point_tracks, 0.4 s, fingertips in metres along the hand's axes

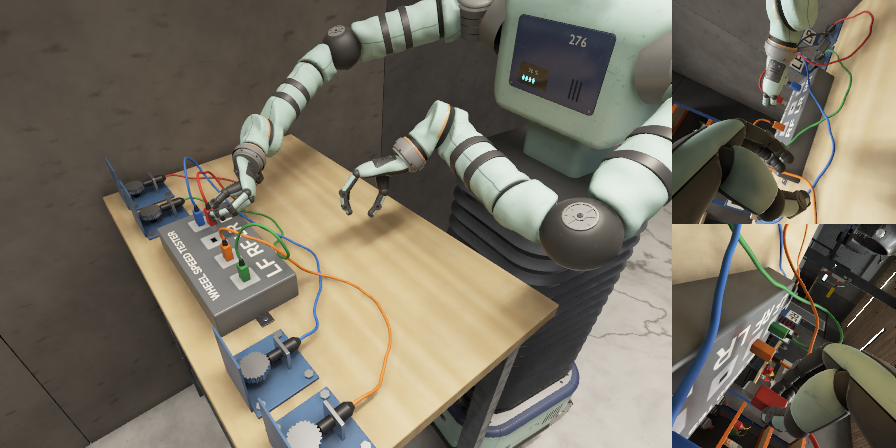R -219 -21 746, -74 62 -27, 60 43 -67, 13, tips 13 25 104, 17 50 105, 4 50 104. L 45 -27 760, -24 90 35, 96 17 24, 30, tips 12 -18 104, 18 -61 105, 3 -61 106. Base. Camera 546, -3 -79 -61
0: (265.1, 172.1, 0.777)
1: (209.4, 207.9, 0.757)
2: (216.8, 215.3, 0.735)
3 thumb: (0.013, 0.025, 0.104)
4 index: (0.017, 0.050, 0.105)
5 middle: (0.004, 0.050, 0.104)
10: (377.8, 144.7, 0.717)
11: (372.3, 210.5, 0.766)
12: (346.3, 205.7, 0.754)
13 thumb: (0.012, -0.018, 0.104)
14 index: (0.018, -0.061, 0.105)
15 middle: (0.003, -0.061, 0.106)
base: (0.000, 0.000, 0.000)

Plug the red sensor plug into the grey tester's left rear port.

0: (262.6, 174.9, 0.775)
1: (207.9, 212.1, 0.750)
2: (212.3, 216.7, 0.737)
3 thumb: (0.013, 0.040, 0.100)
4 index: (0.017, 0.040, 0.102)
5 middle: (0.004, 0.047, 0.103)
10: (377.9, 144.7, 0.717)
11: (372.4, 210.6, 0.766)
12: (346.3, 205.8, 0.754)
